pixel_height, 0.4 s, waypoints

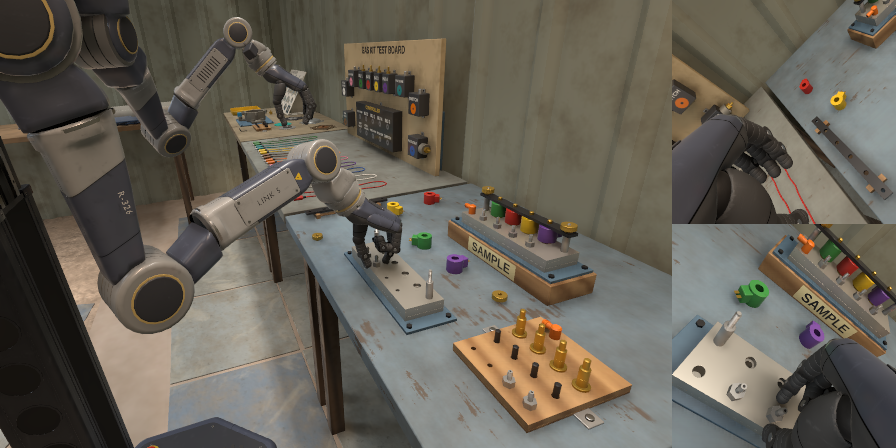R 57 378 671, -1 100 -1, 95 1 31, 11, tips 15 28 125, 15 65 125, 7 43 73, -10 40 65, -22 39 58. L -115 174 1055, 0 100 0, -99 0 -15, 39, tips 15 -20 124, 21 -75 125, 4 -74 125, -12 -75 122, -27 -77 109. Base. Camera 425, -2 41 91, 100 5 0

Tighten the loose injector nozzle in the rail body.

R376258046501406500501t499500500i501500500m500500500r500500500l500500501 L294119251t500500500i500500500m500500500l500500500 B500500500
